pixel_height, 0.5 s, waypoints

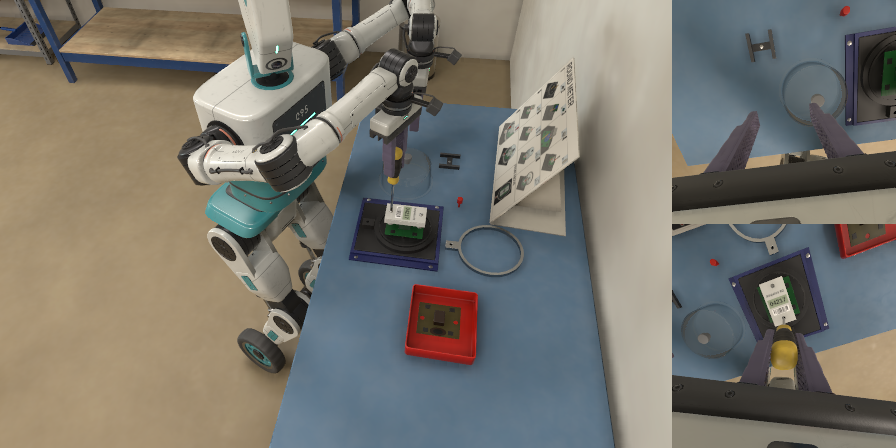R 97 822 907, 0 100 0, -63 0 -77, 29. L 176 876 1161, 0 100 0, -21 0 -98, 73. Base. Camera 1057, -4 75 67, 100 5 0

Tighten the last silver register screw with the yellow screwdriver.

R392167231500632500471 L415116181500499501500 B500500501
